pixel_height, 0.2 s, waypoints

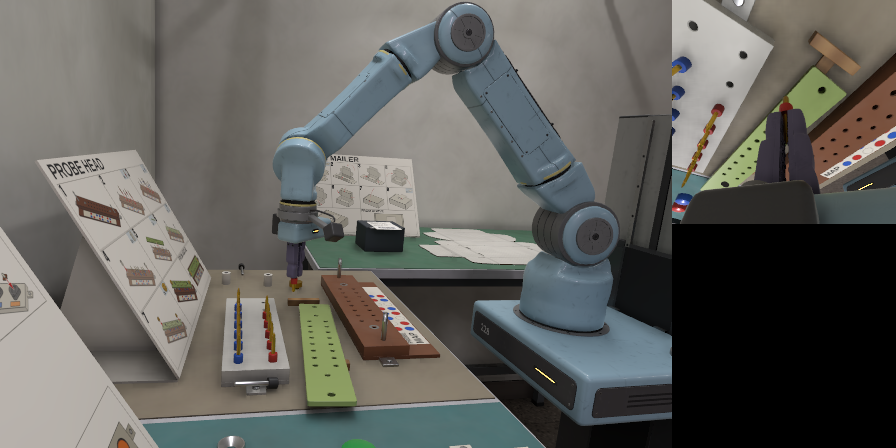R -58 222 766, -1 100 0, 55 0 84, 3. Base. Camera 306, 1 17 98, 100 -7 0

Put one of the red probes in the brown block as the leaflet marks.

R317266081500500500497 B500500500
